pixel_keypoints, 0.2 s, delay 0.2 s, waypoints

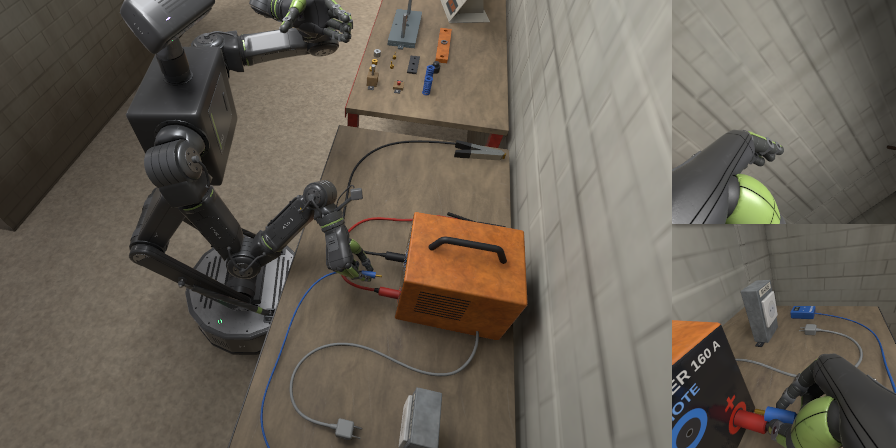R 77 119 1016, 66 57 48, -24 77 -58, 2, tips 15 35 124, 16 60 126, 6 44 64, -10 42 57, -21 41 52. L -39 -379 793, 6 75 -66, -99 10 1, 96, tips 15 12 123, 21 -106 124, 4 -106 125, -13 -107 122, -28 -104 102. Camera 1848, -1 -60 -80

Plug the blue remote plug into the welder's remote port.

R513501503543539504543547508t501510497i501490497m500500499r500500500l500501499 L477165500448206500509197500
